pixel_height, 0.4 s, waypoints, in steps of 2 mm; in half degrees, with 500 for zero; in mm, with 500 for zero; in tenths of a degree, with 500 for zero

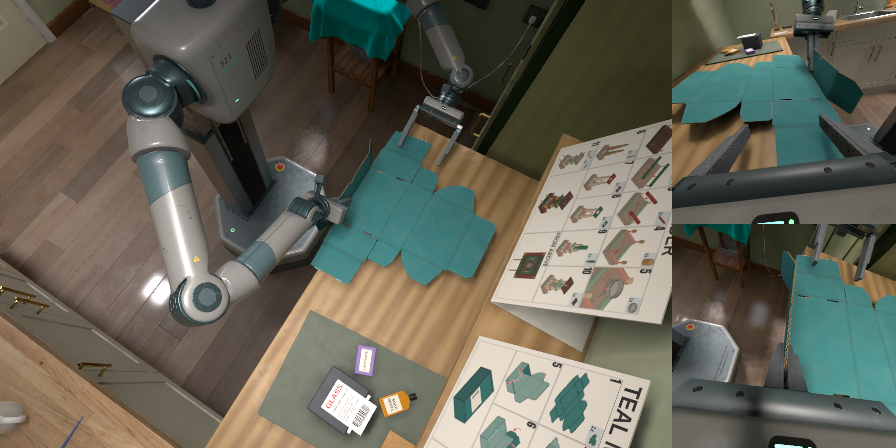R 17 1136 517, 44 76 48, 84 -17 -51, 3. L 257 1117 679, -46 47 -75, -85 0 52, 128. Base. Camera 2053, -1 93 36, 100 1 0

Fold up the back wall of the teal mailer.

R344201456493501486498 L419153466500500500500 B500500500
